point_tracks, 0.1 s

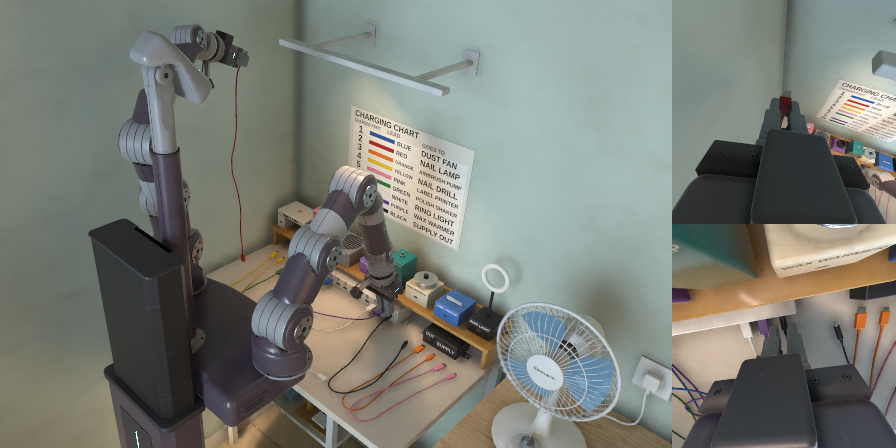R 140 235 1763, 14 75 65, 72 37 -59, 13. L -245 -421 1631, 38 -4 93, 87 36 -34, 15. Base. Camera 1154, 4 -86 -51
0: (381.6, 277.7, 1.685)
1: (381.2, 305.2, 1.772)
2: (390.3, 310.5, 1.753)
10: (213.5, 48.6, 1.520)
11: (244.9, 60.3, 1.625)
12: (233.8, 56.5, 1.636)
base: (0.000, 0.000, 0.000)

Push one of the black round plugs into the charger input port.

0: (381.9, 269.7, 1.660)
1: (379.8, 296.9, 1.751)
2: (392.6, 304.4, 1.724)
10: (213.3, 48.6, 1.519)
11: (242.5, 59.5, 1.627)
12: (236.1, 57.3, 1.634)
